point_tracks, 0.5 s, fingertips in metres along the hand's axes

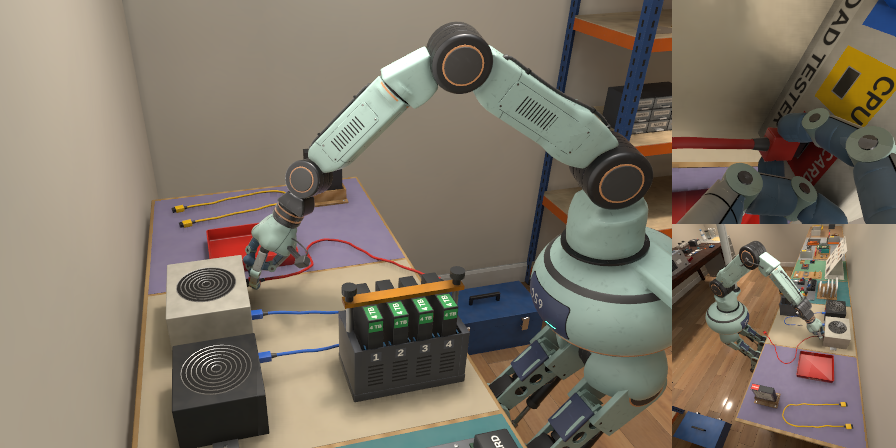R -173 111 1226, -49 80 35, -85 -34 -40, 24, tips 0 28 102, 20 -7 142, -9 -5 139. Base. Camera 757, -2 -87 -49
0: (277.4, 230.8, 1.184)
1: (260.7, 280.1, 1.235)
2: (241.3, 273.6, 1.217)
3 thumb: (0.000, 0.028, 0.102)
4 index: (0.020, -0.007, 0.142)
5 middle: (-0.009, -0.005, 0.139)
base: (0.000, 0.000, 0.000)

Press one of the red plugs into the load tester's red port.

0: (276.5, 232.0, 1.182)
1: (256.4, 280.2, 1.231)
2: (243.6, 275.9, 1.219)
4 index: (-0.004, -0.003, 0.134)
5 middle: (0.011, -0.005, 0.127)
